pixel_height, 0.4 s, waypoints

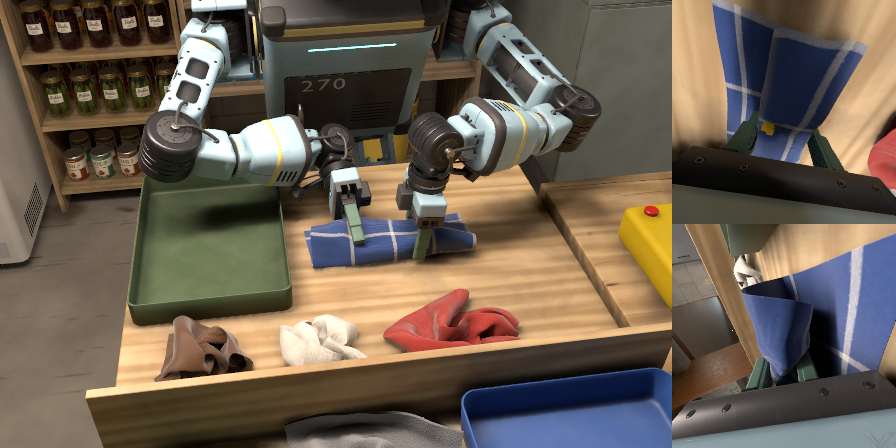R 27 796 956, 21 36 -91, -6 93 36, 26. L 130 810 975, -11 99 -1, 14 0 -99, 62. Base. Camera 832, -1 62 78, 100 1 0

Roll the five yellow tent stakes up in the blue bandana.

R356241036501500499495 L414239021500500500492 B500500500
